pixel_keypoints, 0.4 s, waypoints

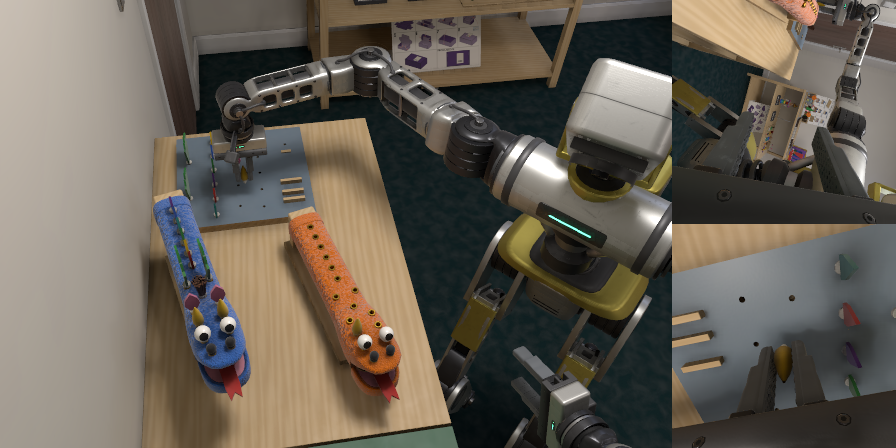R -206 -110 1448, -1 65 76, -98 13 -12, 16. L 288 227 1001, -38 -47 80, -11 -84 -54, 56. Base. Camera 1107, 1 -65 -76

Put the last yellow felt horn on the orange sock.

R438377411447441416438444417 L735799500 B500500500
